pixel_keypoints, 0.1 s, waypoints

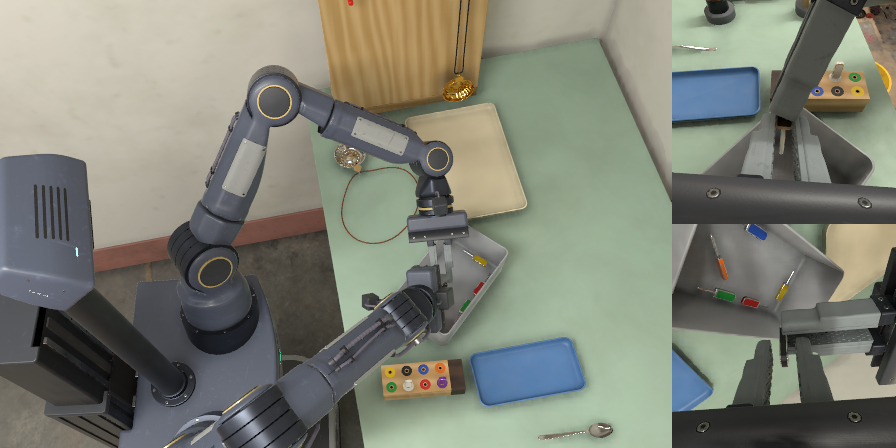R 200 114 1311, 45 -16 88, -12 -99 -12, 18. L 203 99 1336, 12 99 11, -98 10 14, 13. Camera 2193, -9 -47 -88

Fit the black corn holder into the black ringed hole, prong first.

R584614499606598499605582500 L599484500599577499611575501
